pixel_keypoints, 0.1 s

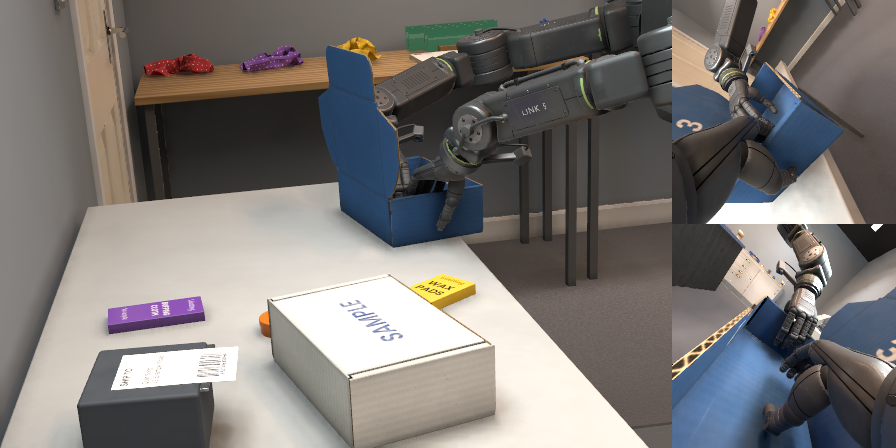R 105 -26 1602, 11 99 -4, 12 -5 -99, 47, tips 15 11 100, 17 70 105, 3 70 105, -10 70 102, -23 72 91. L 153 -4 1492, -16 95 26, 36 30 -88, 20, tips 13 -28 103, 18 -61 105, 3 -61 105, -10 -61 102, -23 -57 91. Base. Camera 1270, -7 -95 -29

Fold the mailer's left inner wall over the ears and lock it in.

R555374502558484505568479497t497488501i500500500m500500500r500500500l500500500 L613377497602496502595488493t502482493i499515496m500509498r500503499l500502501 B500500500
